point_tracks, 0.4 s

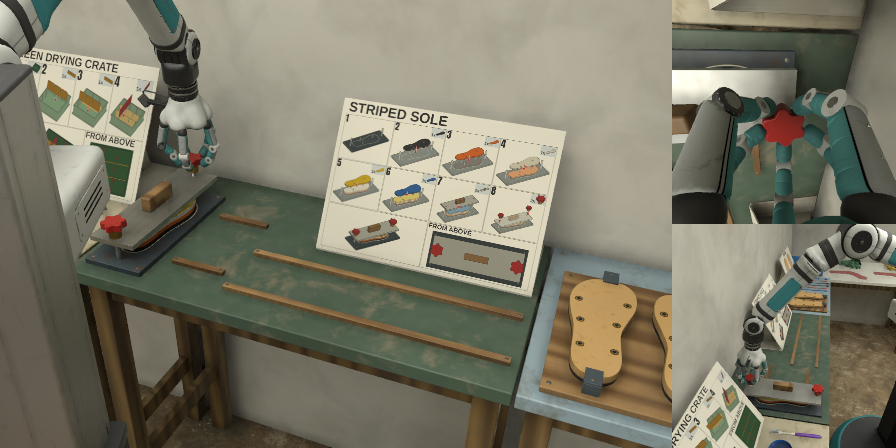R -308 -142 1500, -1 79 62, 96 -15 22, 40, tips 0 -27 146, 26 -9 146, 17 23 146, -17 23 146, -26 -9 146. Base. Camera 767, 1 -85 -52
0: (184.5, 106.9, 1.426)
1: (177.0, 158.7, 1.493)
2: (205.1, 155.0, 1.506)
3: (0.000, -0.027, 0.146)
4: (0.026, -0.009, 0.146)
5: (0.017, 0.023, 0.146)
6: (-0.017, 0.023, 0.146)
7: (-0.026, -0.009, 0.146)
base: (0.000, 0.000, 0.000)

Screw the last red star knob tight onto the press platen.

0: (184.8, 108.9, 1.427)
1: (180.8, 159.9, 1.497)
2: (201.9, 157.2, 1.506)
3: (0.000, -0.019, 0.142)
4: (0.013, -0.004, 0.141)
5: (0.009, 0.015, 0.141)
6: (-0.008, 0.013, 0.141)
7: (-0.016, -0.004, 0.141)
